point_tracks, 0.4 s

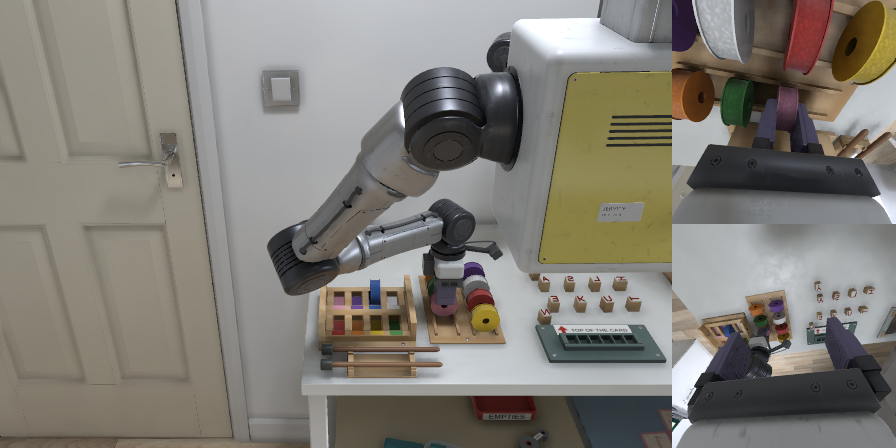R 344 -189 1350, 1 87 49, 100 -1 -1, 94. L 225 147 1314, 1 87 49, -2 49 -87, 20. Base. Camera 824, -1 -87 -49
0: (502.9, 78.7, 1.292)
1: (469.6, 134.5, 1.351)
2: (523.3, 133.8, 1.349)
10: (447.5, 244.2, 1.256)
11: (444.5, 299.5, 1.297)
12: (442.0, 288.3, 1.331)
base: (0.000, 0.000, 0.000)

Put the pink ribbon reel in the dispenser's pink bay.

10: (448.1, 237.0, 1.248)
11: (445.3, 291.7, 1.292)
12: (442.4, 282.9, 1.320)
